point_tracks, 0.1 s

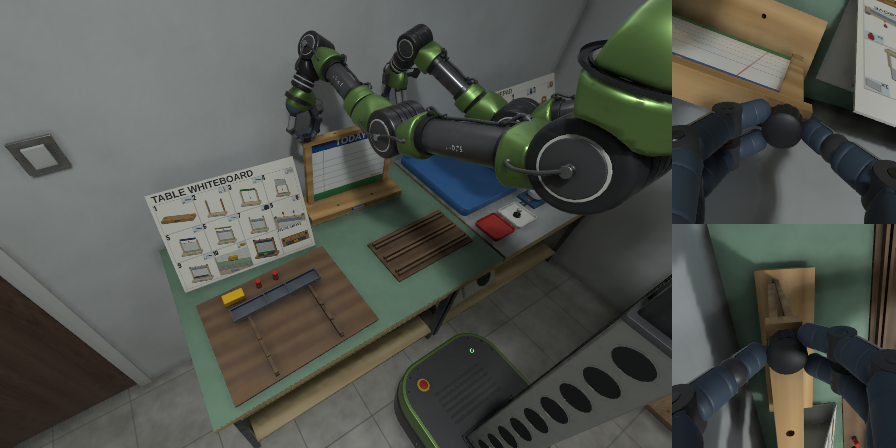R 188 -369 1110, 3 74 68, 48 58 -66, 21, tips 0 -19 146, 12 18 147, -12 20 147. L -91 -268 1012, 6 63 77, -76 53 -38, 20, tips 0 19 146, 12 -17 147, -12 -18 147. Base. Camera 874, 1 -68 -73
0: (394.9, 73.9, 1.029)
1: (388.1, 109.3, 1.124)
2: (395.5, 113.8, 1.097)
3: (0.000, -0.019, 0.146)
4: (0.012, 0.018, 0.147)
5: (-0.012, 0.020, 0.147)
10: (299.3, 97.3, 0.919)
11: (299.6, 136.9, 1.004)
12: (310.2, 131.2, 1.019)
13: (0.000, 0.019, 0.146)
14: (0.012, -0.017, 0.147)
15: (-0.012, -0.018, 0.147)
base: (0.000, 0.000, 0.000)

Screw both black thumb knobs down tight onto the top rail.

0: (396.6, 73.7, 1.030)
1: (391.4, 110.0, 1.119)
2: (393.0, 113.0, 1.102)
3: (0.000, -0.005, 0.141)
4: (0.012, 0.012, 0.144)
5: (-0.012, 0.011, 0.144)
10: (298.7, 96.8, 0.924)
11: (301.2, 135.1, 1.012)
12: (308.7, 133.2, 1.015)
13: (0.000, 0.006, 0.141)
14: (0.012, -0.009, 0.144)
15: (-0.012, -0.010, 0.144)
